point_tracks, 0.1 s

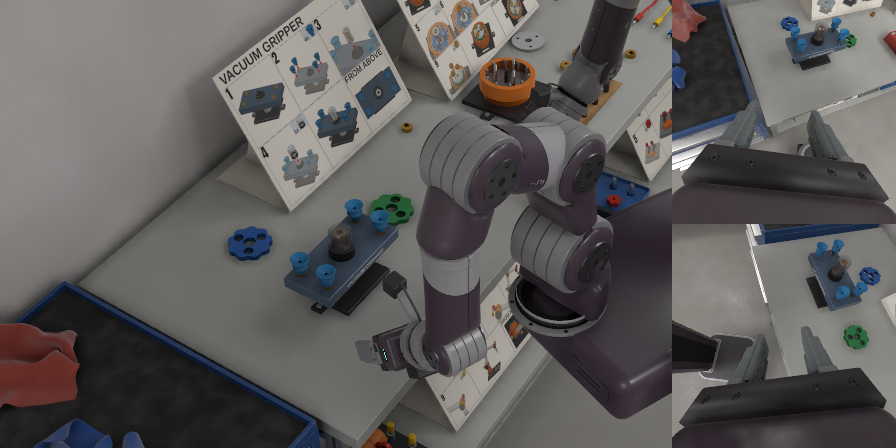R 303 -82 1844, -53 81 25, -70 -58 41, 47. L 74 166 1570, -32 9 95, 90 -28 33, 68. Base. Camera 1432, -8 -73 -68
0: (559.3, 112.9, 1.814)
1: (533.2, 184.8, 1.830)
2: (502.1, 162.1, 1.858)
10: (420.3, 342.0, 1.456)
11: (414.7, 330.9, 1.584)
12: (359.5, 350.6, 1.556)
base: (0.000, 0.000, 0.000)

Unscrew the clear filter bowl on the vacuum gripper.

0: (547.7, 119.2, 1.821)
1: (516.7, 188.6, 1.842)
2: (489.5, 163.9, 1.874)
10: (413.2, 324.7, 1.480)
11: (411.6, 324.6, 1.607)
12: (354.6, 334.0, 1.580)
